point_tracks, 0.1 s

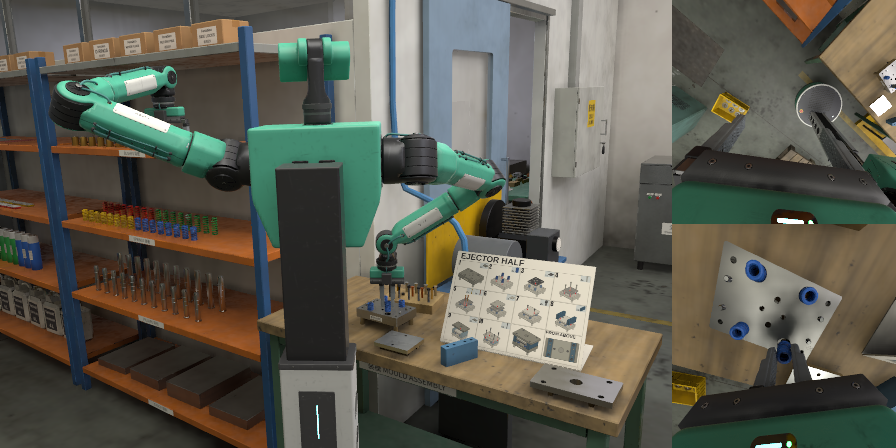R 172 263 1915, 4 98 21, 99 -1 -13, 21. L -520 -238 1777, 4 98 21, 99 -2 -11, 110. Base. Camera 773, -4 -98 -22
0: (385.9, 267.3, 1.890)
1: (380.4, 301.8, 1.918)
2: (392.8, 301.9, 1.912)
10: (163.2, 106.8, 1.751)
11: (187.4, 145.6, 1.770)
12: (147.0, 146.9, 1.784)
base: (0.000, 0.000, 0.000)

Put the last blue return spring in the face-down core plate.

0: (386.1, 268.7, 1.890)
1: (383.4, 303.2, 1.917)
2: (389.5, 303.3, 1.914)
10: (163.2, 106.8, 1.751)
11: (187.5, 145.7, 1.770)
12: (147.0, 146.9, 1.784)
